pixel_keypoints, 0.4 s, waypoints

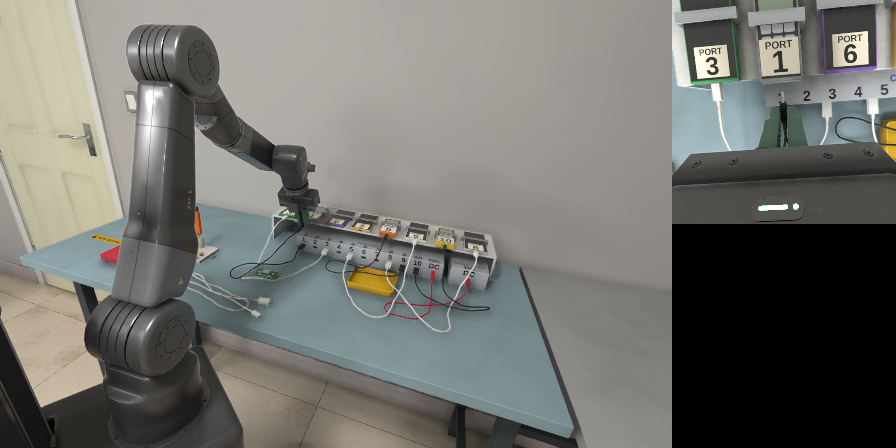R -99 -7 992, 7 71 70, 95 17 -28, 8. Base. Camera 505, 5 -92 -40

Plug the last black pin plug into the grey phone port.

R463448515467492513472493515 B500500500
